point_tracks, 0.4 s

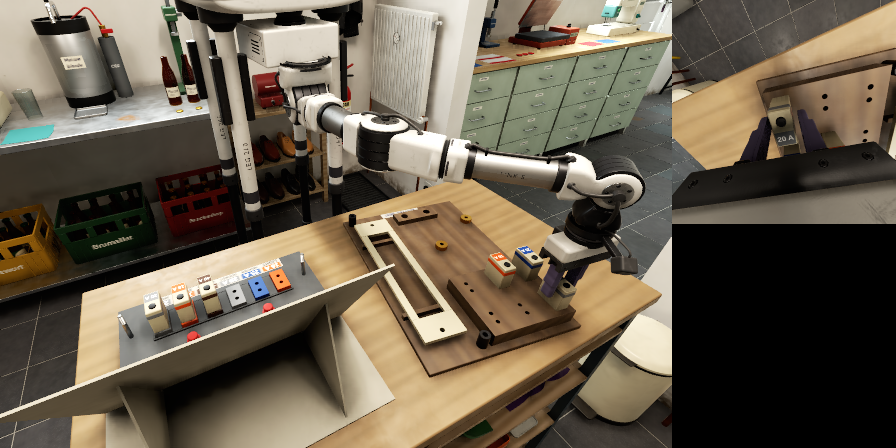R 416 116 670, 2 80 61, -95 20 -24, 38. Base. Camera 579, -1 -80 -60
0: (583.6, 235.3, 0.597)
1: (570.2, 281.4, 0.677)
2: (545.2, 288.9, 0.663)
base: (0.000, 0.000, 0.000)

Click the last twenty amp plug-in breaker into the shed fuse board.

0: (583.7, 235.1, 0.597)
1: (562.2, 283.7, 0.672)
2: (553.6, 286.3, 0.667)
